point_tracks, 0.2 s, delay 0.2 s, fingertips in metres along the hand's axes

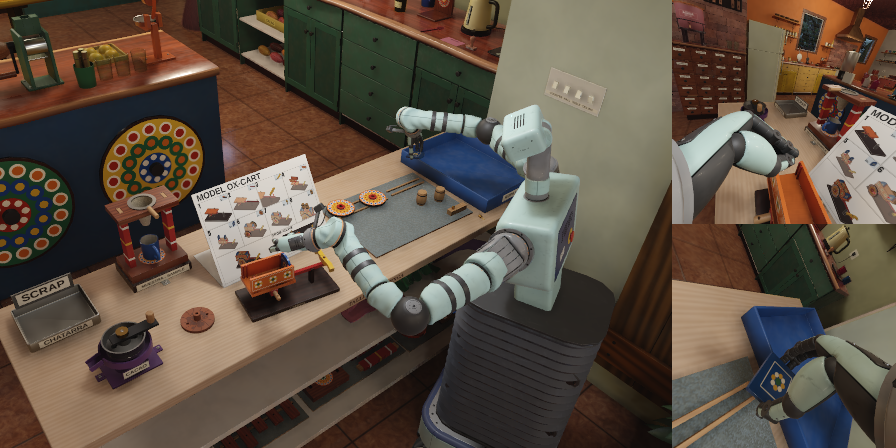R 307 -274 2310, 6 88 48, 47 -45 76, 56, tips 12 4 104, 18 73 105, 4 74 105. L -165 51 1642, -49 4 87, 82 -32 47, 0, tips 10 -37 103, 19 -41 105, 3 -43 105. Base. Camera 2088, 4 -80 -60
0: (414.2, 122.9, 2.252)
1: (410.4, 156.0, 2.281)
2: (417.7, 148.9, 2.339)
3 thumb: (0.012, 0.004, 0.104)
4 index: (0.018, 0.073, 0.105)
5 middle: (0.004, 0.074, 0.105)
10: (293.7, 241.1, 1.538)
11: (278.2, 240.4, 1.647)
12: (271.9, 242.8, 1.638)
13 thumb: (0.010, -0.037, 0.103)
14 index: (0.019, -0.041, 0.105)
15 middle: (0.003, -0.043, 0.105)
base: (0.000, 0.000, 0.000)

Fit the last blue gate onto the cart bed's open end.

0: (413.6, 123.1, 2.256)
1: (410.5, 155.5, 2.290)
2: (416.4, 149.9, 2.337)
3 thumb: (0.013, 0.009, 0.104)
4 index: (0.017, 0.069, 0.105)
5 middle: (0.004, 0.073, 0.105)
10: (293.0, 240.6, 1.541)
11: (277.6, 240.0, 1.650)
12: (271.3, 242.4, 1.641)
13 thumb: (0.011, -0.039, 0.102)
14 index: (0.019, -0.040, 0.105)
15 middle: (0.003, -0.042, 0.105)
base: (0.028, -0.011, -0.167)
